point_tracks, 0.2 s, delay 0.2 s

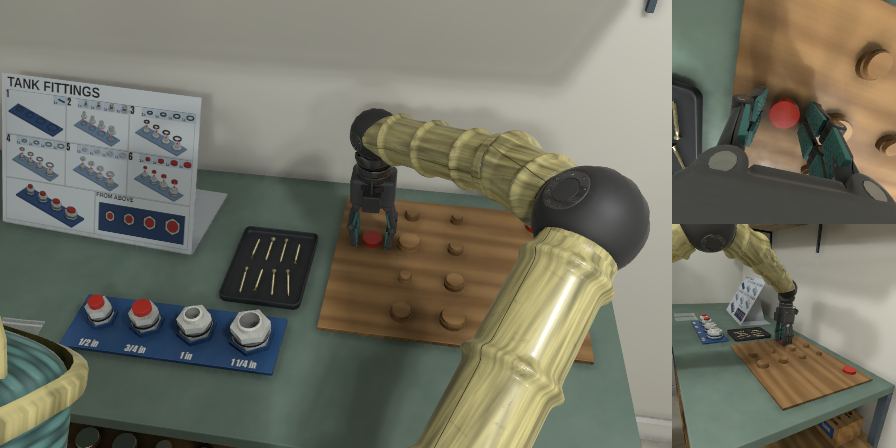R 70 18 1229, 1 74 67, 99 9 -12, 52. Base. Camera 869, -1 -74 -67
0: (372.8, 183.8, 1.148)
1: (352.7, 230.3, 1.233)
2: (389.7, 233.7, 1.225)
base: (0.000, 0.000, 0.000)

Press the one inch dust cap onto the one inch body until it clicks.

0: (373.0, 183.9, 1.149)
1: (359.3, 231.0, 1.232)
2: (383.5, 233.2, 1.226)
